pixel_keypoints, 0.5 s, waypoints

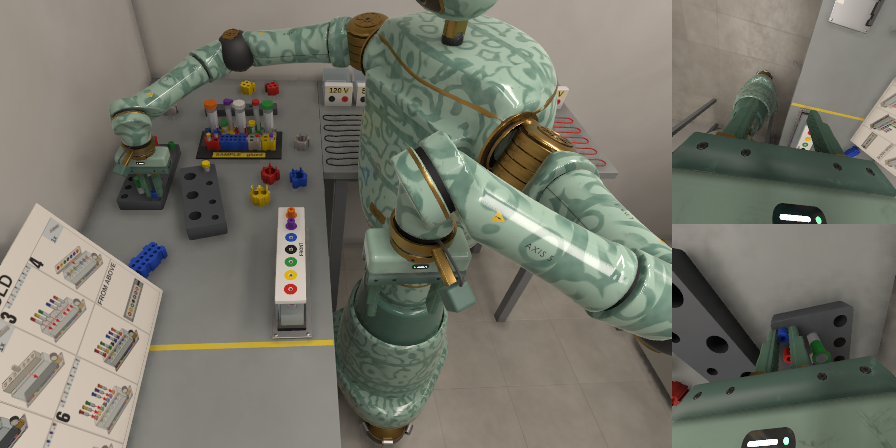R -452 -81 1105, -5 70 71, -100 1 -8, 15. L 85 103 573, -4 69 72, -100 2 -8, 68. Base. Camera 805, 5 -70 -72

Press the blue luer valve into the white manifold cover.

R302372474319434476310434477 L581525500 B500500500
